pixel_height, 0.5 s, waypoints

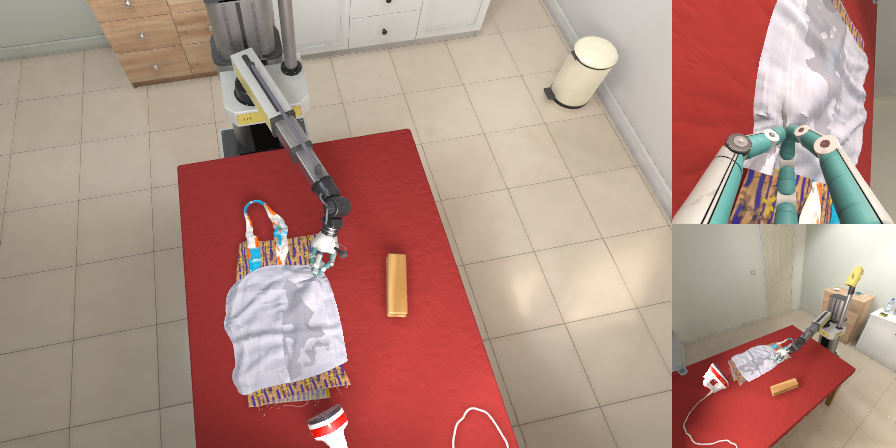R -47 1565 597, -27 70 -66, -94 -35 1, 0, tips 0 -6 146, 7 5 148, -5 8 145. Camera 1603, 1 89 45, 100 -1 0

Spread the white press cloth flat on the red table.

R317266064485500506502t500512494i481488487m510490492
